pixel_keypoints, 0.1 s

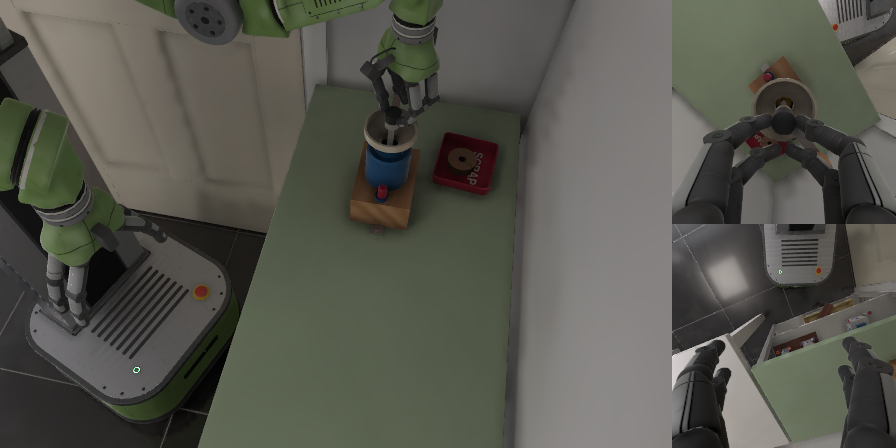R -299 60 772, 1 54 84, 53 -71 45, 126, tips 18 -74 147, 18 74 147, -18 74 147, -18 -74 147. L 106 -190 936, 0 54 84, -63 -66 42, 22, tips 18 18 147, 18 -20 147, -18 -10 144, -18 10 144. Base. Camera 918, 0 -54 -84

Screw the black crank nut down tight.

R243493500237629500314507500 L574243494564321493568339497t500493498i500511497m500500500r500499500 B500500500
